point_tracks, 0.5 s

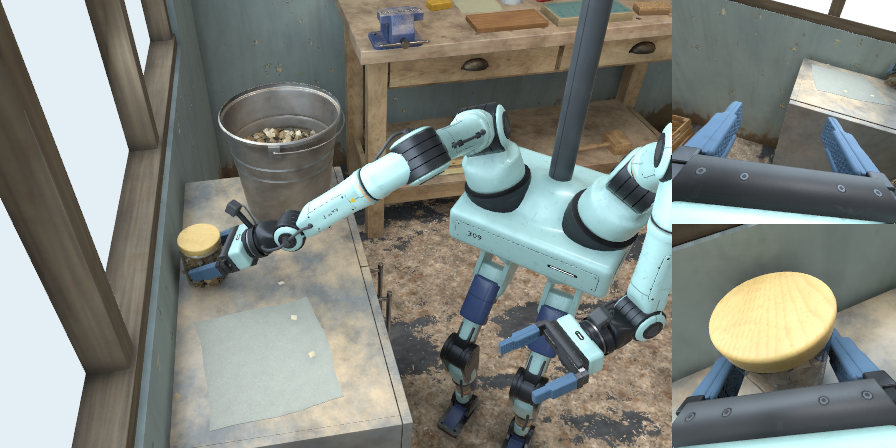R -284 74 1307, -88 27 40, 14 -64 75, 90. L 313 245 1020, -92 39 -8, -32 -61 72, 94. Camera 1748, -3 -76 -64
0: (248.7, 243.1, 1.260)
1: (194.9, 275.6, 1.266)
2: (210.6, 240.7, 1.349)
10: (584.4, 340.0, 1.030)
11: (503.5, 343.2, 1.061)
12: (540.5, 396.7, 0.979)

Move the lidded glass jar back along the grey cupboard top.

0: (248.8, 243.2, 1.260)
1: (194.6, 276.3, 1.264)
2: (210.9, 240.1, 1.350)
10: (584.6, 340.0, 1.030)
11: (503.6, 343.2, 1.061)
12: (540.7, 396.7, 0.979)
